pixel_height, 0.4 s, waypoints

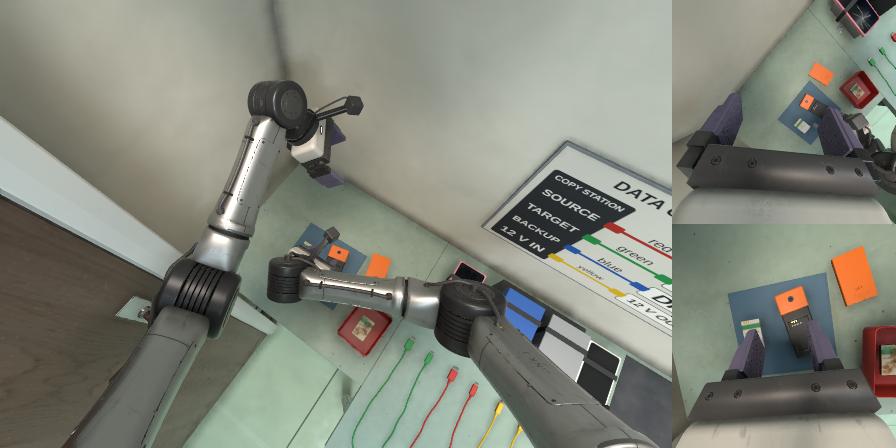R -38 754 241, 33 81 48, 83 0 -56, 54. L -4 556 392, 53 85 -2, -4 0 -100, 94. Head -5 66. Camera 847, 0 91 41, 100 0 0

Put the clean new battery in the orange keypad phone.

R303240083501498500503 L333158290
